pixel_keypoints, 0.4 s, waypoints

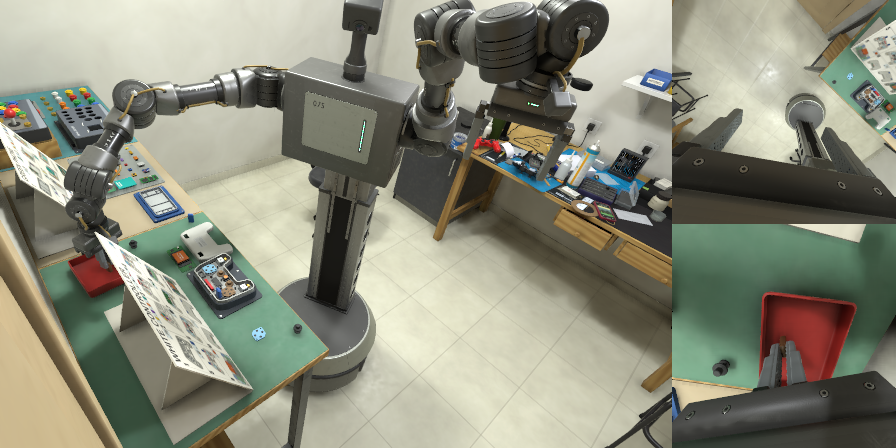R -655 109 1122, -12 77 63, -41 54 -74, 8. L 279 -103 650, -12 77 63, -92 -33 21, 110. Camera 914, 12 -77 -63

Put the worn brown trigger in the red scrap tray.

R261508501278549505265563495 L699299500
